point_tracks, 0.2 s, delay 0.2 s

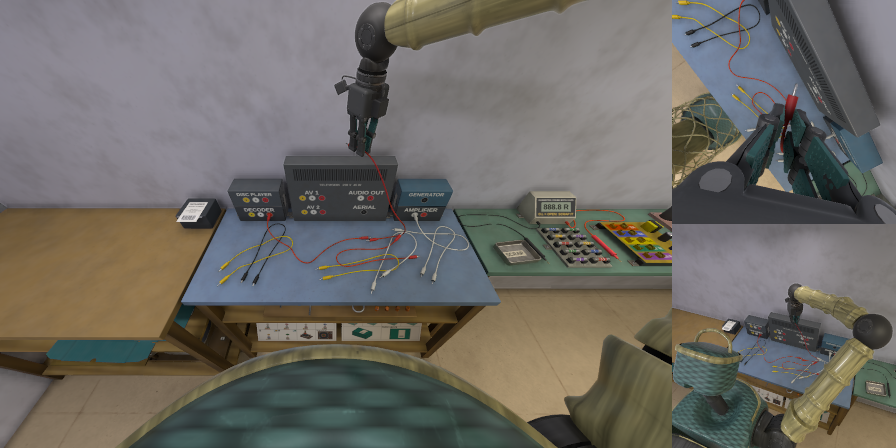R 64 -210 599, -6 64 77, 75 -48 46, 11. Base. Head 0 46. Camera 683, 0 -70 -72
0: (366.8, 96.3, 0.507)
1: (355.0, 146.3, 0.592)
2: (363.1, 142.5, 0.606)
base: (0.000, 0.000, 0.000)
head: (-0.003, 0.801)

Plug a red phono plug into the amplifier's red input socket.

0: (403.0, 50.3, 0.447)
1: (385.9, 112.4, 0.536)
2: (392.4, 110.8, 0.543)
